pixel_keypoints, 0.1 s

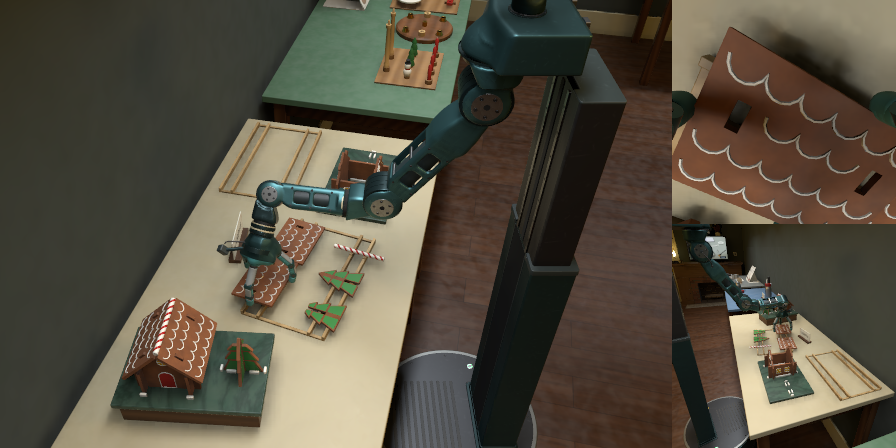R -184 142 1667, -2 73 68, 37 -62 69, 127, tips 0 -72 153, 62 36 153, -62 36 153. Base. Camera 1284, 0 -74 -68

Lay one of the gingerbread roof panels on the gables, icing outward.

R423526494415604498438551492t500506501i491494502m511494502 B500500500
